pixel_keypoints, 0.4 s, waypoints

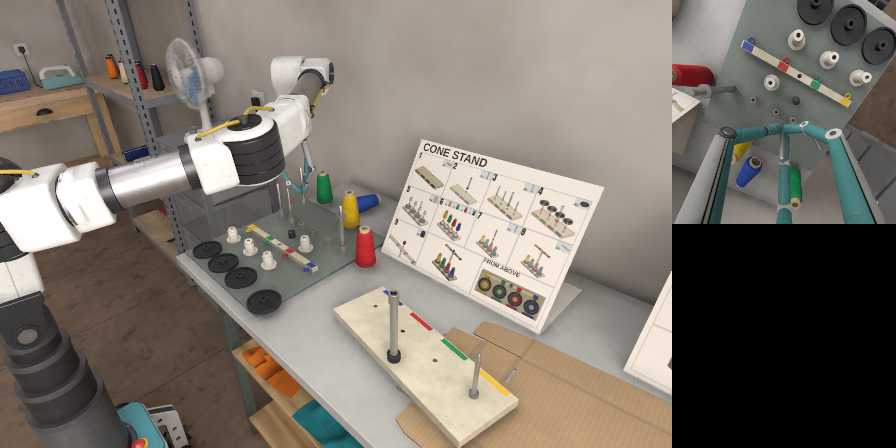R -91 -94 1135, 6 86 50, -63 -36 69, 3, tips 0 -8 199, 5 2 199, -8 6 199. Base. Camera 630, -6 -86 -50

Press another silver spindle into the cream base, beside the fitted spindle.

R477395409483466416480464412t500509497i488494495m512492495 B500500500
